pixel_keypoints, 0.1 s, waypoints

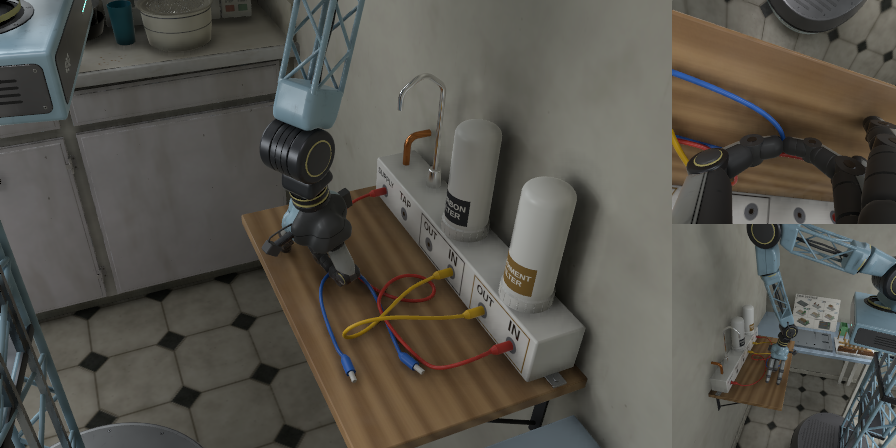R -6 81 1150, 18 68 71, -58 -52 63, 0, tips 0 -13 158, 30 107 170, 0 7 162, -30 106 172. Camera 1649, 0 -80 -60

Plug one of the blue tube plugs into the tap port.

R461470534480546530472534533t500514491i500489506m500476483r500497502
